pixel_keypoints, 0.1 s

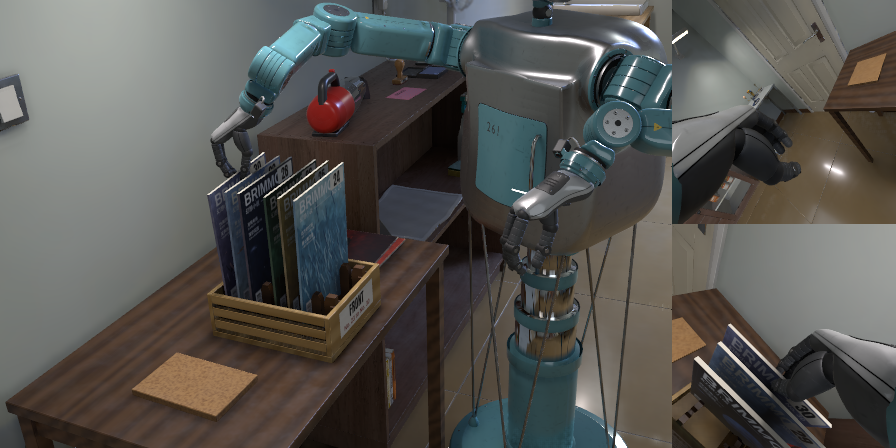R -190 -95 1514, 15 91 38, -93 1 36, 1, tips 14 38 124, 21 55 125, 4 53 125. L 277 54 1124, -8 94 33, 86 -10 50, 25, tips 15 -27 124, 22 -67 125, 4 -67 125. Base. Camera 842, -6 -91 -41

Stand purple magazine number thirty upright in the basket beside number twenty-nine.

R394336507408425505402425504t500502499i500500501m500498500 L703436500699551499678557501t500499500i500500500m500500500 B500500500
